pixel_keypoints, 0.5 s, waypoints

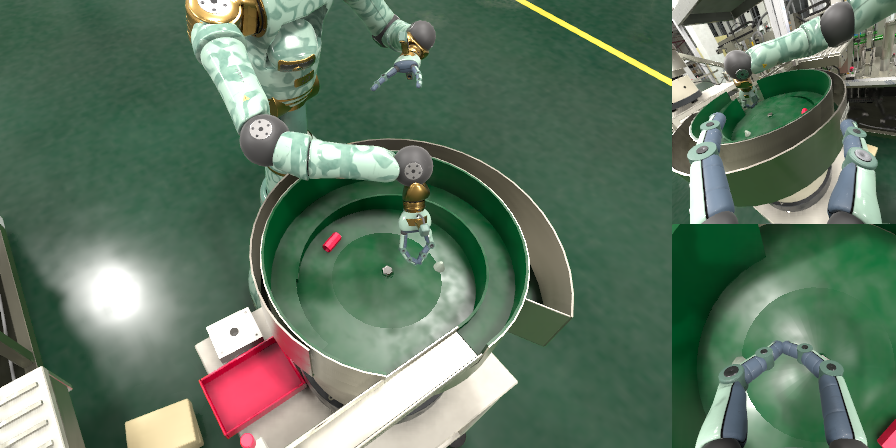R 144 65 801, 10 93 36, -98 16 -12, 0, tips 0 -5 96, 0 2 95. L 123 -280 911, -38 78 -49, -86 -9 51, 83, tips 0 50 96, 0 -49 97. Camera 1119, -1 -60 -80

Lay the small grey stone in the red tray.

R596460580615543577590554568t500482500i500520501 L576241500
